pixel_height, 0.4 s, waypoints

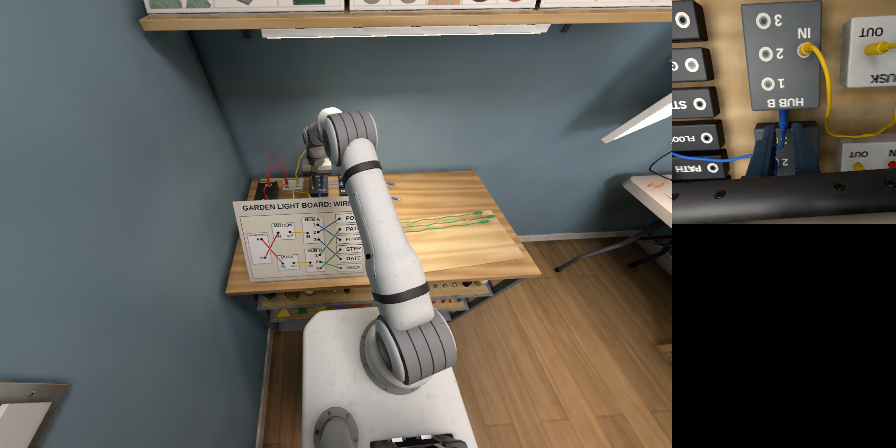R -75 672 698, 0 100 -7, -100 0 -9, 16. Base. Camera 772, 0 80 59, 100 0 0

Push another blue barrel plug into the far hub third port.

R318193052507507500500 B500500500
